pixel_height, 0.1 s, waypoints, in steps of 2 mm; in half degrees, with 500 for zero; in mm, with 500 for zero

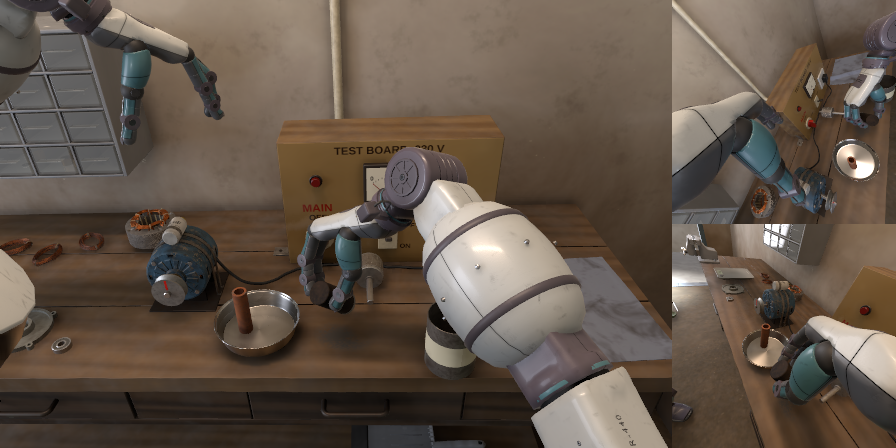R -39 505 605, -24 95 -22, -66 1 75, 32, tips 22 31 153, 30 82 154, 5 83 155. L -261 255 723, 0 100 0, -73 0 -68, 119, tips 22 14 152, 30 -130 154, 6 -130 154. Camera 1433, -2 53 85, 100 4 0

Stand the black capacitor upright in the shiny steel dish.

R314287465493513510485t503532490i499480494m500490496 L172119589
